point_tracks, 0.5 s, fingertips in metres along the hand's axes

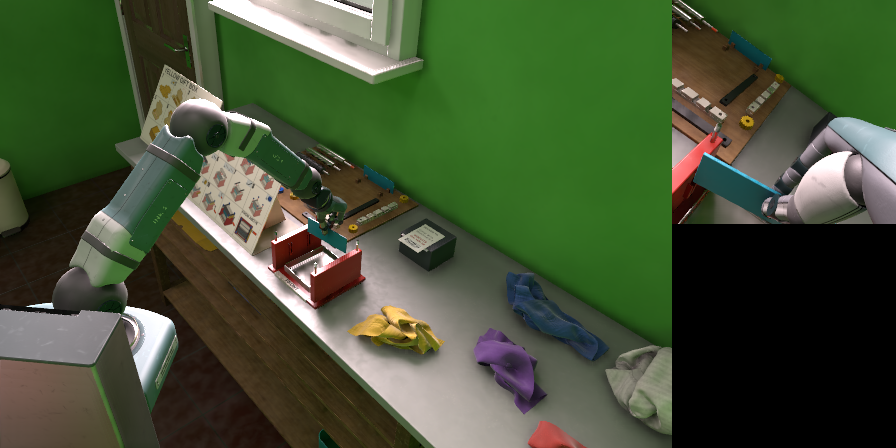R -22 14 1472, -15 75 65, 78 -31 54, 0, tips 15 39 125, 16 52 126, 6 45 64. Base. Camera 1890, 2 -80 -59
0: (333.4, 193.2, 1.394)
1: (323.8, 229.6, 1.467)
2: (329.8, 227.2, 1.478)
3 thumb: (0.015, 0.039, 0.125)
4 index: (0.016, 0.052, 0.126)
5 middle: (0.006, 0.045, 0.064)
base: (0.000, 0.000, 0.000)

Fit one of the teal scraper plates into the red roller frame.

0: (332.4, 194.6, 1.396)
1: (322.7, 230.0, 1.471)
2: (328.7, 227.6, 1.481)
3 thumb: (0.017, 0.048, 0.122)
4 index: (0.017, 0.049, 0.124)
